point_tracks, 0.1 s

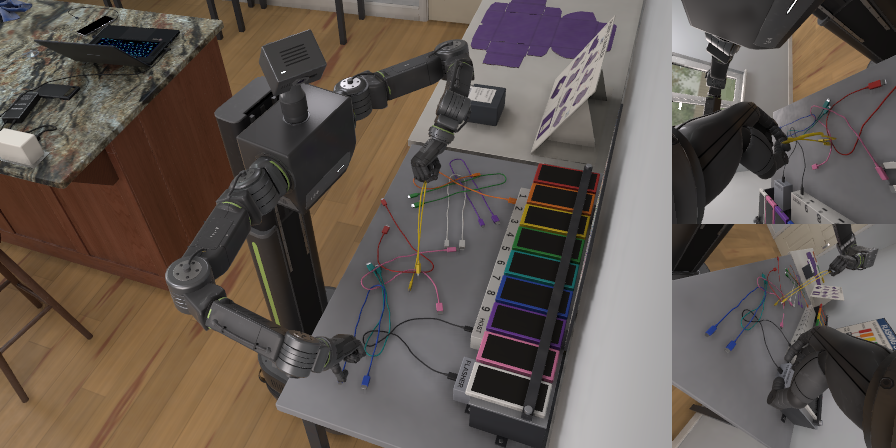R 32 298 1355, 42 72 55, 39 -69 61, 15, tips 14 20 90, 14 59 92, 5 36 63, -8 34 55, -18 33 50. L 234 -99 1649, 24 91 33, 94 -30 14, 0, tips 10 -40 87, 18 -33 87, 6 -38 53, -8 -36 47, -18 -35 43. Base. Camera 1370, -11 -69 -71
0: (325.5, 329.8, 1.289)
1: (347.1, 373.5, 1.344)
2: (353.5, 359.6, 1.366)
3: (0.014, 0.020, 0.090)
4: (0.014, 0.059, 0.092)
5: (0.005, 0.036, 0.063)
6: (-0.008, 0.034, 0.055)
7: (-0.018, 0.033, 0.050)
10: (418.2, 138.3, 1.609)
11: (431.4, 182.5, 1.650)
12: (424.1, 184.8, 1.647)
13: (0.010, -0.040, 0.087)
14: (0.018, -0.033, 0.087)
15: (0.006, -0.038, 0.053)
16: (-0.008, -0.036, 0.047)
17: (-0.018, -0.035, 0.043)
base: (0.000, 0.000, 0.000)

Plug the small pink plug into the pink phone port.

0: (325.5, 329.9, 1.289)
1: (347.0, 373.5, 1.344)
2: (353.4, 359.6, 1.366)
5: (0.005, 0.036, 0.062)
6: (-0.008, 0.034, 0.056)
7: (-0.017, 0.033, 0.050)
10: (416.2, 121.2, 1.584)
11: (430.3, 166.4, 1.624)
12: (423.0, 168.9, 1.621)
13: (0.019, -0.058, 0.073)
14: (0.022, -0.019, 0.071)
16: (-0.008, -0.036, 0.046)
